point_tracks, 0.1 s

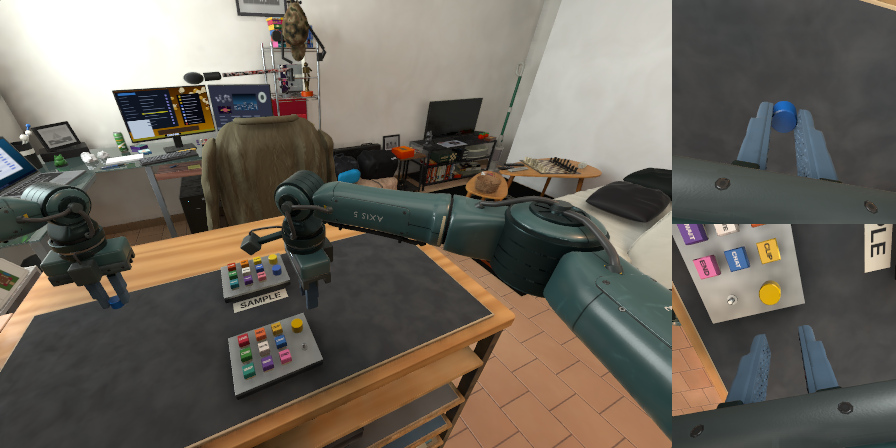R -51 134 516, 0 84 54, -41 -49 77, 27. L -431 145 535, -1 85 53, 92 -21 34, 21. Base. Camera 492, 0 -85 -53
0: (303.8, 242.8, 0.452)
1: (312.0, 303.0, 0.498)
2: (303.8, 285.9, 0.534)
10: (84.2, 248.4, 0.471)
11: (126.0, 294.4, 0.542)
12: (101.1, 300.7, 0.528)
base: (0.000, 0.000, 0.000)

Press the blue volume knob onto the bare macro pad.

0: (327.2, 226.9, 0.472)
1: (337.4, 293.5, 0.503)
2: (320.2, 264.8, 0.570)
10: (110.8, 249.7, 0.461)
11: (143.9, 298.0, 0.528)
12: (131.8, 301.2, 0.522)
